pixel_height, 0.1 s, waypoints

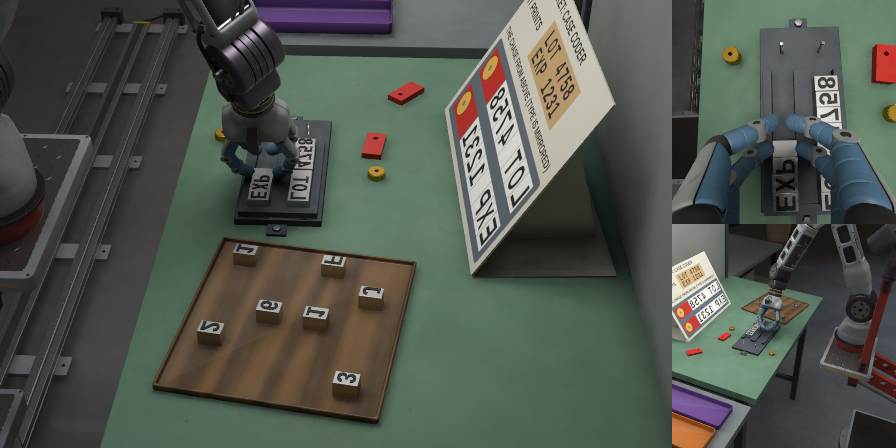R -110 882 1321, 3 91 42, 100 -1 -6, 5, tips 18 -12 144, 18 9 142, -18 21 146, -18 -20 146. Camera 927, 0 60 80, 100 1 0

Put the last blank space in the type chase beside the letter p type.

R263158045500500499503t500497501i500503501m500490497r500509497
